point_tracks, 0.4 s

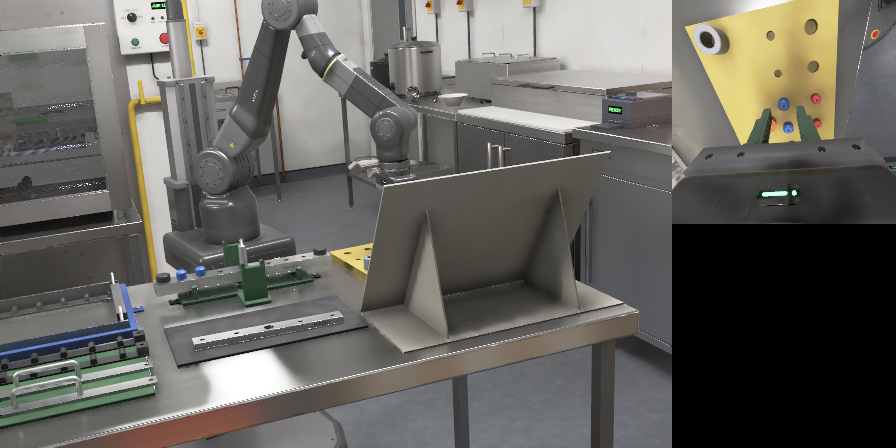R 135 9 1697, 8 96 26, -33 -22 92, 35. Base. Camera 524, -8 -96 -26
0: (393.5, 173.3, 1.666)
1: (402.0, 229.9, 1.671)
2: (391.8, 224.2, 1.722)
base: (0.000, 0.000, 0.000)

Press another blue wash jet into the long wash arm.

0: (393.6, 181.5, 1.669)
1: (402.2, 237.9, 1.675)
2: (392.0, 232.0, 1.726)
